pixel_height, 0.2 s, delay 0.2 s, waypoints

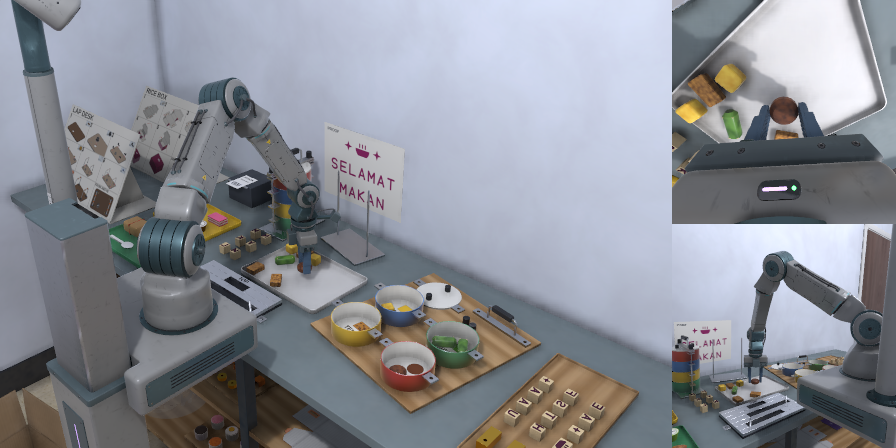R -80 1040 1698, 0 100 0, 28 0 -96, 41. Base. Camera 1091, 0 47 88, 100 -1 0

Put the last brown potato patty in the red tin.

R317256109500500500499 B500500500
